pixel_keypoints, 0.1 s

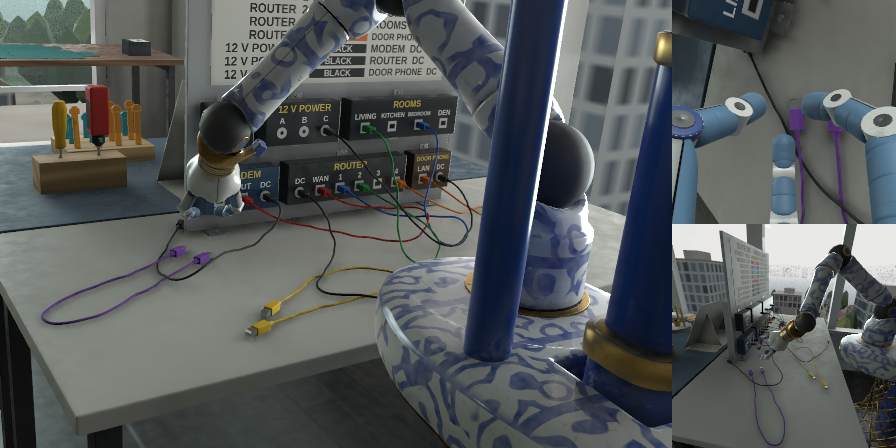R -224 -34 1330, -25 42 87, 17 91 -39, 30, tips 0 -23 147, 20 11 146, -20 11 147. Base. Camera 1315, 7 -95 -32

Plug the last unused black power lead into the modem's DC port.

R365411540358441538360482536t500500499i501500499m500501500 B500500500
